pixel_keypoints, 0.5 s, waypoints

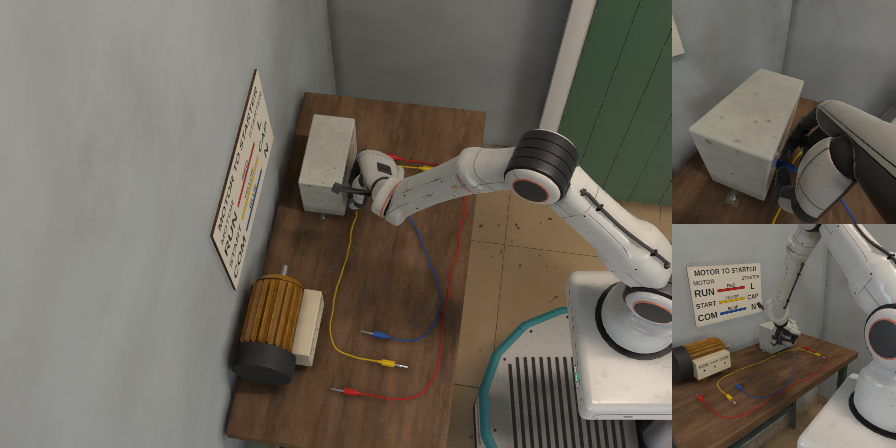R 35 -80 2052, -35 36 87, 17 -88 44, 5, tips 22 48 155, 26 85 157, 9 64 90, -14 60 80, -31 59 73. Base. Camera 1848, -6 -45 -89

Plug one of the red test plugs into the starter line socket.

R534414496513454496516436497t502496500i498507500m499498516r500498509l500497509 B500500500
